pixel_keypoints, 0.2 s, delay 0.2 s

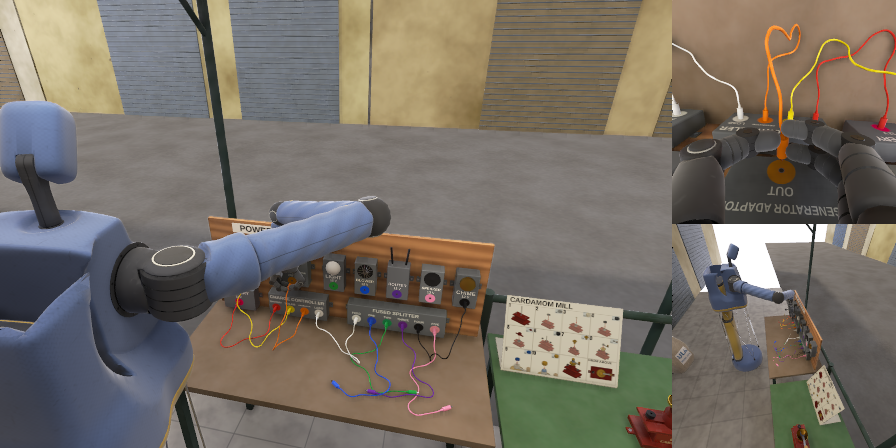R -197 267 1674, 4 83 55, -98 -8 20, 3, tips 0 -16 158, 15 6 160, -15 13 161. Base. Camera 1197, -1 -89 -46

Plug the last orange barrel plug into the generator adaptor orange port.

R448559504453592506451592505t500509495i500493496m500492496
